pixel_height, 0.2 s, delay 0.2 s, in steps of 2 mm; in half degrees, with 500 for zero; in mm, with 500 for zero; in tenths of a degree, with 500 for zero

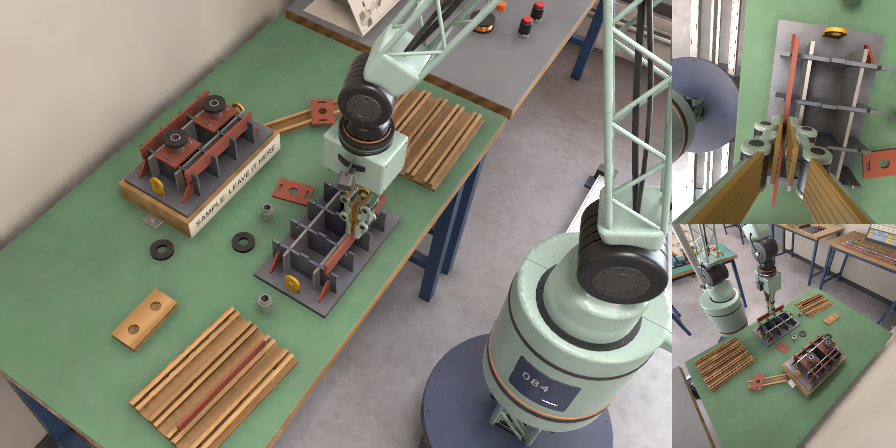R 75 1061 803, 0 100 0, -83 -1 55, 4. Base. Camera 2001, 3 80 60, 100 -3 0

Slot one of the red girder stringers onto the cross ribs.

R356227464500500500496 B500500500
